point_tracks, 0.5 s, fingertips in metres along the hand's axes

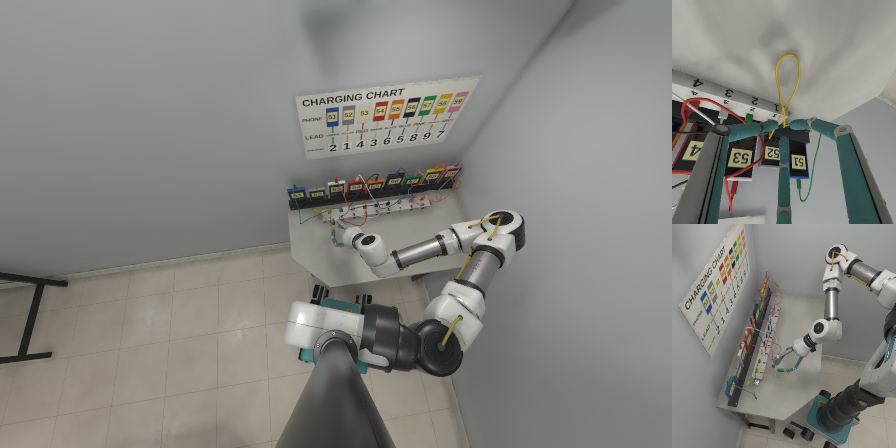R 0 13 1037, -39 -22 89, -92 9 -38, 21, tips 0 -17 200, 15 9 199, -14 9 199. Base. Camera 1078, 0 -36 -93
0: (347.6, 233.8, 0.930)
1: (339.5, 225.8, 1.045)
2: (330.4, 226.7, 1.029)
3 thumb: (0.000, -0.017, 0.200)
4 index: (0.015, 0.009, 0.199)
5 middle: (-0.014, 0.009, 0.199)
base: (0.000, 0.000, 0.000)

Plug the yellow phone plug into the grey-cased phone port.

0: (349.9, 239.1, 0.971)
1: (340.3, 229.8, 1.083)
2: (331.8, 231.1, 1.066)
4 index: (0.014, 0.009, 0.199)
